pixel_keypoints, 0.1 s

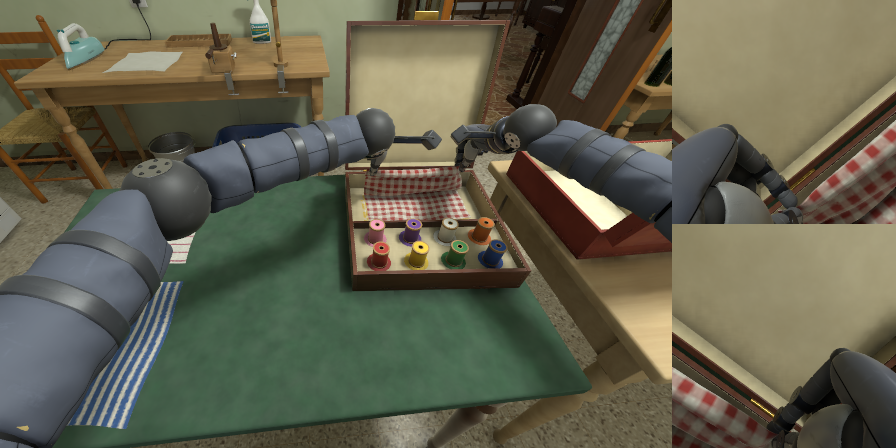R 290 -139 723, -2 54 84, -7 -84 54, 0, tips 9 41 125, 18 49 125, 6 45 63, -10 43 56, -22 42 51. L 86 -129 712, 2 54 84, -9 84 -53, 0, tips 15 -39 123, 17 -53 124, 7 -45 63, -10 -43 56, -22 -42 51. Base. Head 2 45. Camera 1320, 0 -71 -71

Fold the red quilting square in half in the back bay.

R643360499624428491622420493t507514496i501487495m500500500r500500500l500500500 L542365499537435490537425492t501486495i501511495m500500500r500500500l500500500
